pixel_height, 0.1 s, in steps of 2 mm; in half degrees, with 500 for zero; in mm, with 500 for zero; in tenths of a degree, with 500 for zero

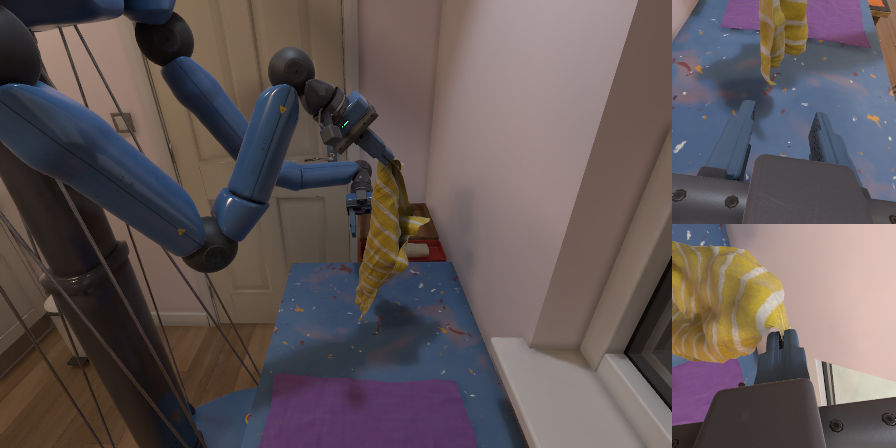R 83 214 645, 71 70 14, 71 -71 -4, 2. L 57 508 869, -1 47 -88, -100 8 5, 50. Base. Camera 1504, -2 48 87, 100 5 0

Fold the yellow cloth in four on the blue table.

R384154645500500500501 L367233497500500502495 B500500500
